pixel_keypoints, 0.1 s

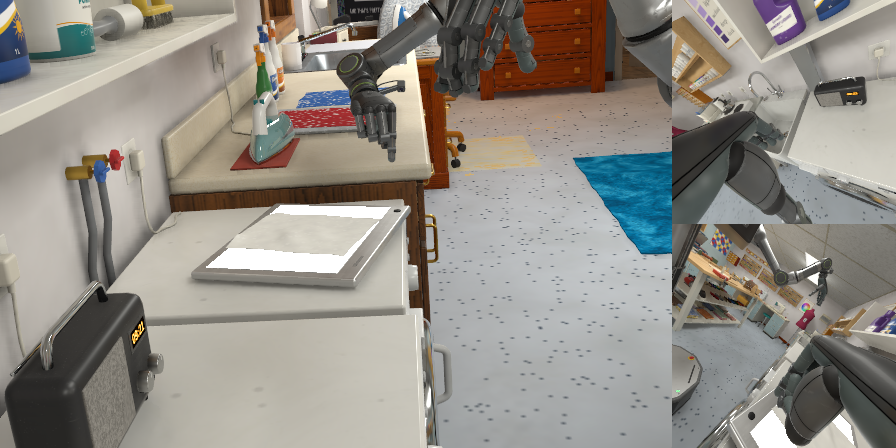R 114 -145 1756, 16 98 -11, 13 -13 -98, 0, tips 25 52 96, 21 56 148, 7 52 88, -12 48 79, -26 46 71. L 168 -170 909, 9 94 32, 75 -27 60, 114, tips 18 13 147, 25 -124 148, 5 -124 149, -15 -125 145, -33 -123 122. Camera 563, -8 -95 -32

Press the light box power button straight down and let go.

R542302501550384501552381501t500501500i500501500m500500500r500500501l500500500 L648118500688255500610283500
